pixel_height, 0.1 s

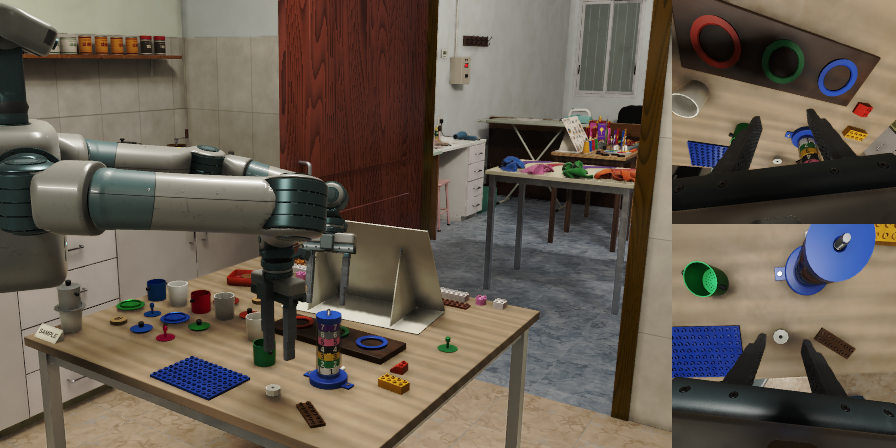R -118 608 1422, 1 100 0, 69 -1 -72, 56. L -22 583 1676, -7 94 -33, 98 0 -20, 71. Base. Camera 710, 0 23 97, 100 -1 0

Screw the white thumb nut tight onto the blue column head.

R272369058500502500500 L325298127 B500500500
